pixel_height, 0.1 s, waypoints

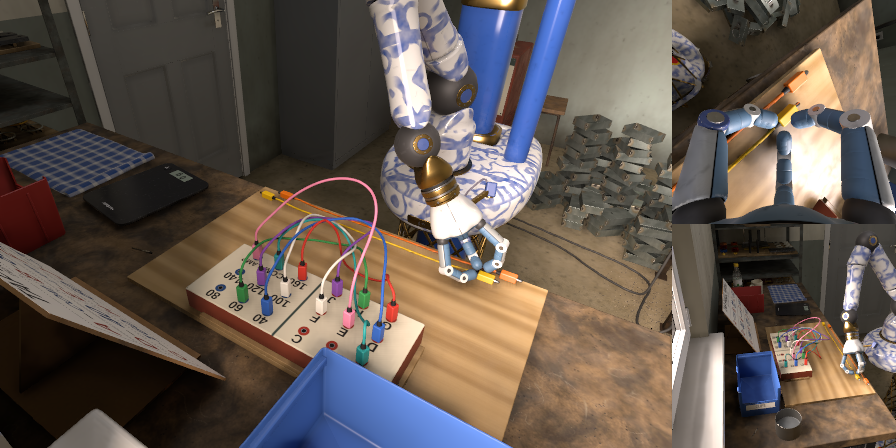R 267 495 568, 50 80 -32, -12 -30 -95, 18, tips 0 -17 133, 15 9 132, -15 9 132. Base. Camera 521, 2 58 82, 100 -3 0

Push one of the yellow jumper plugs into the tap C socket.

R479275018500499500501t500500500i500500501m499500500 B500500500
